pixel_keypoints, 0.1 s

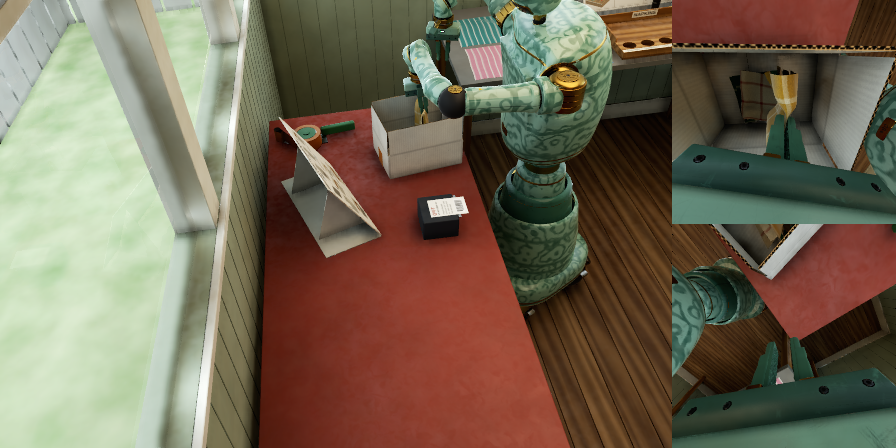R 383 -600 2123, 11 72 69, -95 -13 29, 19. L 303 -393 2039, 20 73 65, 98 -14 -15, 3. Base. Camera 1353, -11 -71 -70

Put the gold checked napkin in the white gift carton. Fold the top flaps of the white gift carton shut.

R606202500 L587277498596323497586325499 B500500500
